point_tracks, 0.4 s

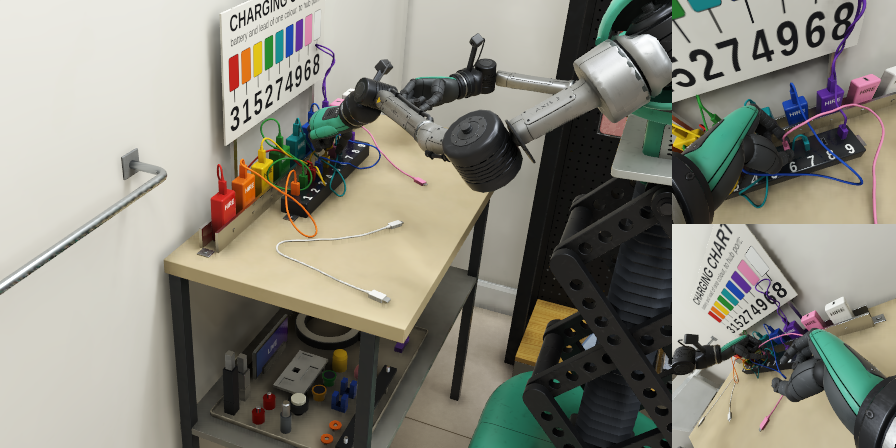R 169 -255 1729, -40 61 -68, -92 -23 33, 14, tips 15 26 124, 15 67 125, 7 43 74, -10 40 66, -21 39 59. L -7 -158 1643, 6 59 81, 93 25 -25, 2, tips 14 -34 124, 16 -59 126, 6 -45 63, -10 -43 56, -22 -42 51. Base. Camera 744, 4 -87 -50
0: (430.5, 78.0, 1.811)
1: (420.3, 106.6, 1.723)
2: (405.6, 103.8, 1.734)
3: (0.015, 0.026, 0.124)
4: (0.015, 0.067, 0.125)
5: (0.007, 0.043, 0.074)
6: (-0.010, 0.040, 0.066)
7: (-0.021, 0.039, 0.059)
10: (327.4, 105.0, 1.546)
11: (336.5, 147.5, 1.640)
12: (326.3, 145.0, 1.646)
13: (0.014, -0.034, 0.124)
14: (0.016, -0.059, 0.126)
15: (0.006, -0.045, 0.063)
16: (-0.010, -0.043, 0.056)
17: (-0.022, -0.042, 0.051)
base: (0.000, 0.000, 0.000)

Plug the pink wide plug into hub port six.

0: (430.3, 78.0, 1.811)
1: (420.1, 106.7, 1.723)
2: (405.3, 103.9, 1.735)
10: (327.2, 107.5, 1.548)
11: (335.9, 149.8, 1.642)
12: (326.8, 147.6, 1.647)
13: (0.018, -0.064, 0.111)
14: (0.022, -0.029, 0.111)
17: (-0.021, -0.042, 0.051)
